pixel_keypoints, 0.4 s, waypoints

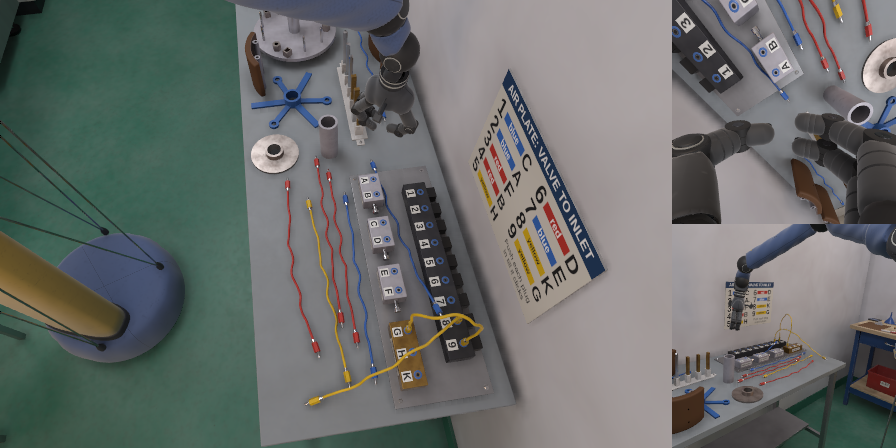R 115 -241 1052, -2 32 95, -89 -44 13, 20, tips 0 -22 158, 15 21 160, -15 20 160. Base. Camera 1041, -1 -47 -88

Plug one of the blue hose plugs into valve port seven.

R546317568547362561535361556i500500500m500500500
